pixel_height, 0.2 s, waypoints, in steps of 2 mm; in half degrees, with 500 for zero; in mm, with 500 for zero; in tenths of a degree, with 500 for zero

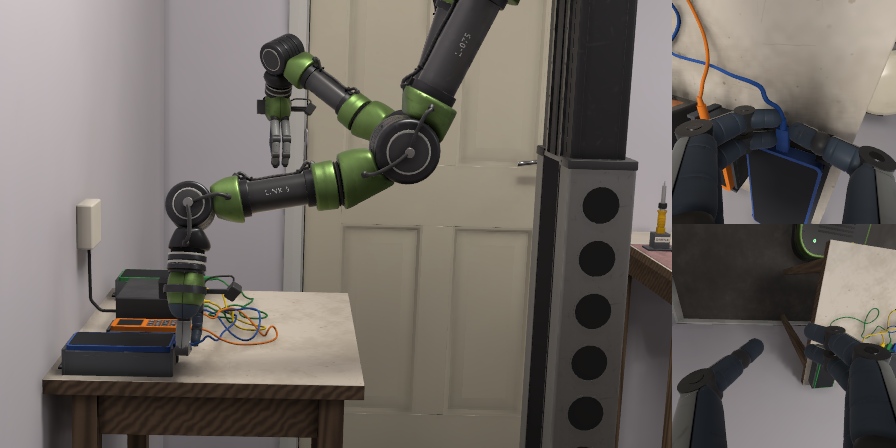R -121 265 2295, 3 99 -17, 20 -17 -96, 40, tips 0 -29 145, 12 28 147, -12 28 147. L -223 495 1608, -3 93 37, 0 37 -93, 7, tips 0 12 128, 12 -10 130, -12 -13 131. Base. Camera 1347, 1 17 98, 100 -3 0

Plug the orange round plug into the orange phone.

R277159541500500500501t500500500i500500500m500500500 L186348426500503500493t500491494i500505497m500508496
